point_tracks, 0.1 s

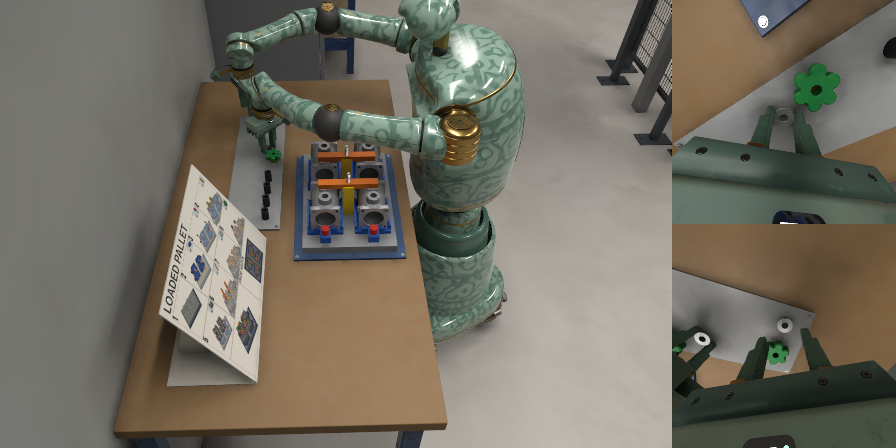R -281 -370 1803, 0 69 72, -53 -62 58, 46. L -209 -238 1749, 0 69 72, -68 53 -51, 27. Base. Camera 1104, 0 -70 -72
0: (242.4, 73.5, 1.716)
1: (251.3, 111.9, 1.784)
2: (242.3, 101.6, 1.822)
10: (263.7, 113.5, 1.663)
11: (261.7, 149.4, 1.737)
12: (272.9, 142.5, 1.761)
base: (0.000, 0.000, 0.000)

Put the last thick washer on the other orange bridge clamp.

10: (263.4, 109.0, 1.652)
11: (264.6, 143.4, 1.733)
12: (269.5, 140.4, 1.743)
